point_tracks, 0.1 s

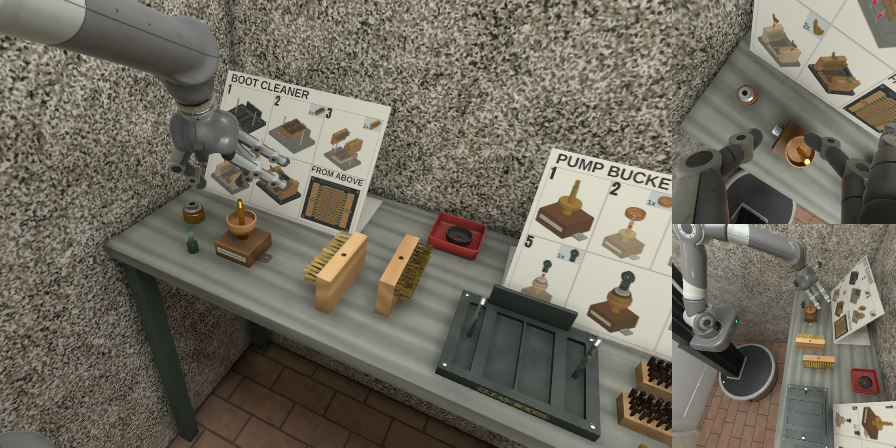R -227 -88 814, -3 55 83, 100 -5 7, 55, tips 0 -40 176, 30 125 157, 0 38 178, -30 124 157. Base. Camera 586, 6 -80 -60
0: (205.2, 133.5, 0.714)
1: (199.7, 179.0, 0.812)
2: (238.5, 177.5, 0.817)
3: (0.000, -0.040, 0.176)
4: (0.030, 0.125, 0.157)
5: (0.000, 0.038, 0.178)
6: (-0.030, 0.124, 0.157)
base: (0.000, 0.000, 0.000)

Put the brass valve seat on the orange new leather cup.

0: (193.2, 139.1, 0.744)
1: (186.5, 180.1, 0.842)
2: (224.2, 177.8, 0.852)
4: (0.030, 0.124, 0.157)
5: (0.000, 0.038, 0.177)
6: (-0.030, 0.125, 0.157)
